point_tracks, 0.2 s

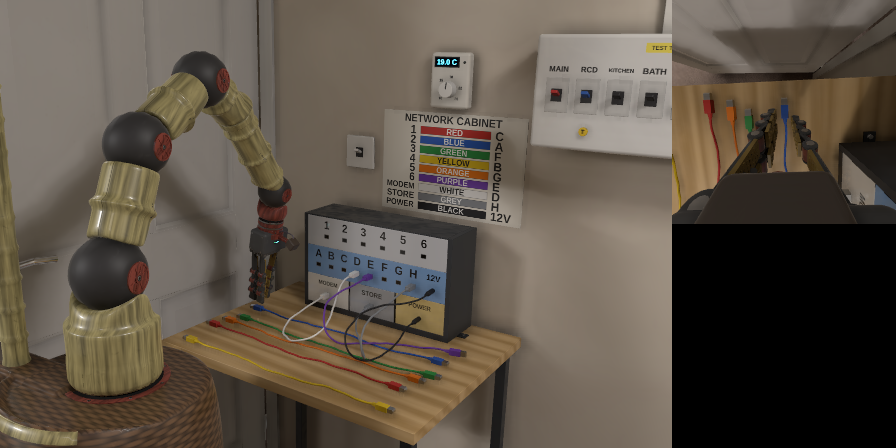R -191 175 1784, -15 92 35, 58 -20 79, 23. Camera 678, 1 -97 -25
0: (266.7, 248.5, 1.742)
1: (255.8, 293.1, 1.767)
2: (266.8, 288.5, 1.800)

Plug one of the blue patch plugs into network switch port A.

0: (267.2, 253.4, 1.746)
1: (256.3, 297.9, 1.770)
2: (267.2, 293.2, 1.804)
